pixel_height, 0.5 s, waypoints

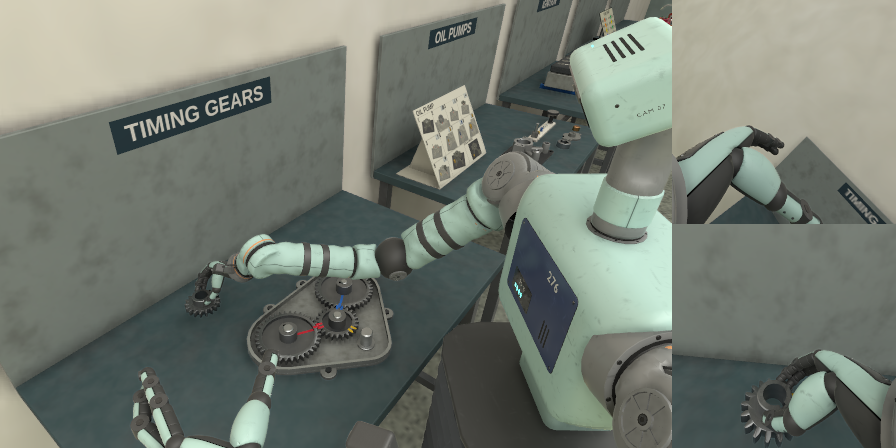R -287 707 770, -51 81 -28, -49 0 87, 34, tips 12 16 104, 20 64 105, 5 62 105. L -97 310 246, -24 -3 97, 97 -1 24, 81, tips 13 10 103, 18 -89 104, 3 -89 105. Camera 805, 1 55 83, 100 -2 0

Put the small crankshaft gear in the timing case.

R274301101500437500485t503520495i499488498m500491497 L212370496500500500500
